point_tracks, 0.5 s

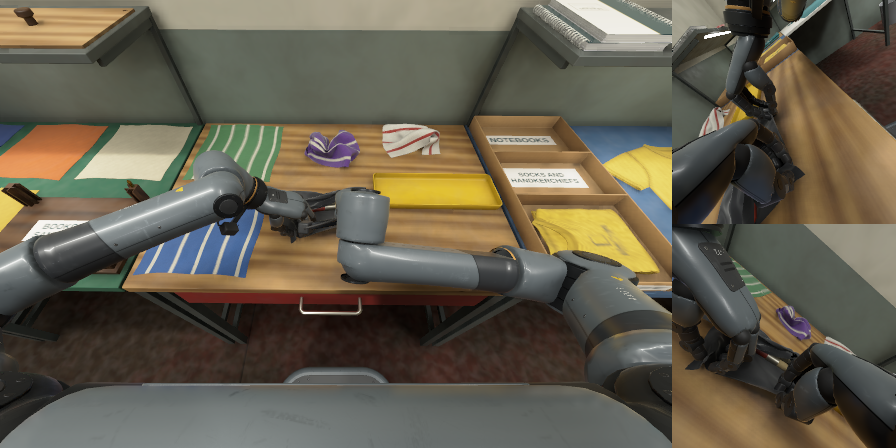R 20 1 590, -1 53 85, -1 -85 53, 0, tips 17 43 121, 24 56 124, 6 56 123, -13 52 121. L -100 19 609, 0 57 82, -97 20 -13, 11, tips 18 -39 120, 25 -64 123, 6 -68 123, -14 -67 121. Base. Head 0 55. Camera 1304, 0 -57 -82
0: (345.9, 190.2, 0.488)
1: (343.8, 227.2, 0.585)
2: (343.5, 219.9, 0.595)
3: (0.017, 0.043, 0.121)
4: (0.024, 0.056, 0.124)
5: (0.006, 0.056, 0.123)
6: (-0.013, 0.052, 0.121)
10: (284.8, 198.3, 0.510)
11: (286.7, 232.1, 0.607)
12: (299.4, 229.5, 0.611)
13: (0.018, -0.039, 0.120)
14: (0.025, -0.064, 0.123)
15: (0.006, -0.068, 0.123)
16: (-0.014, -0.067, 0.121)
base: (0.000, 0.000, 0.000)
head: (-0.001, 0.959)

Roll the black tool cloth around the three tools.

0: (346.1, 190.1, 0.488)
1: (343.9, 227.0, 0.585)
2: (343.7, 219.7, 0.595)
3: (0.018, 0.049, 0.119)
4: (0.024, 0.051, 0.122)
5: (0.006, 0.055, 0.123)
10: (286.1, 198.2, 0.512)
11: (289.9, 231.5, 0.609)
12: (298.3, 229.8, 0.612)
13: (0.018, -0.047, 0.118)
14: (0.025, -0.053, 0.121)
15: (0.006, -0.060, 0.122)
16: (-0.014, -0.059, 0.121)
